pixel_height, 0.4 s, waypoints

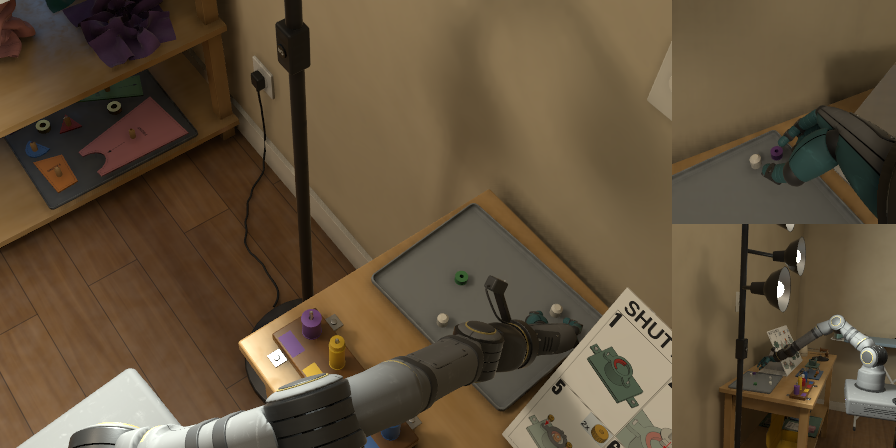R 317 1155 621, 19 70 69, 97 0 -26, 17, tips 13 18 105, 13 60 105, 5 37 62. Base. Camera 1214, 0 83 56, 100 0 0

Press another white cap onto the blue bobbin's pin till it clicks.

R559315052500500500499t500500500i500500500m500500500 B500500500
